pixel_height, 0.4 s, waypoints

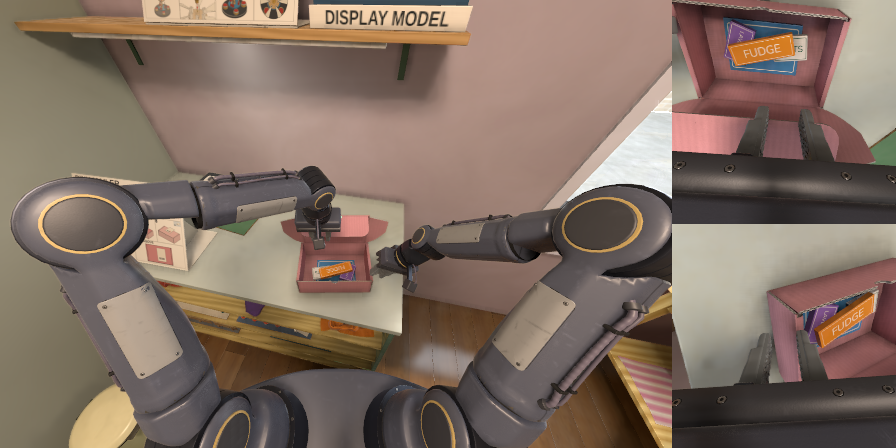R 132 616 383, -43 89 17, -90 -44 0, 25. L -44 490 424, 0 97 26, -100 0 0, 30. Base. Head 0 46. Camera 698, 0 72 70, 100 0 0

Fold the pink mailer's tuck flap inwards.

R377273075500500498499 L321235179500500500499 B500500501
